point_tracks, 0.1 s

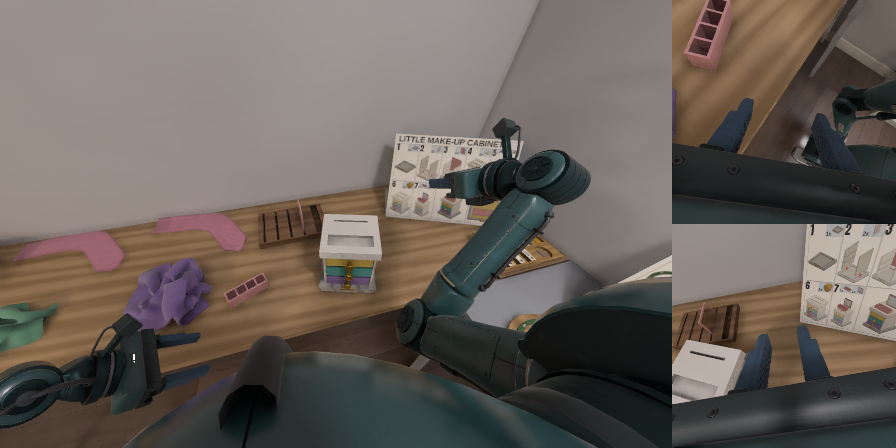R 240 -96 508, -28 -16 95, 94 -23 24, 29. L -280 261 449, 56 23 79, 60 55 -58, 64. Base. Head -15 44. Camera 588, 0 -72 -70
0: (490.1, 179.2, 0.394)
1: (431.6, 182.7, 0.502)
2: (449.6, 178.8, 0.514)
10: (115.6, 370.2, 0.354)
11: (200.8, 372.6, 0.425)
12: (191.0, 335.3, 0.474)
base: (0.000, 0.000, 0.000)
head: (-0.261, 0.768)

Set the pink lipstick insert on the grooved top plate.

0: (490.6, 179.3, 0.393)
1: (431.9, 182.7, 0.501)
2: (449.9, 178.8, 0.512)
10: (115.0, 370.9, 0.353)
11: (200.5, 373.0, 0.424)
12: (190.7, 335.6, 0.473)
base: (0.025, -0.006, 0.000)
head: (-0.259, 0.768)
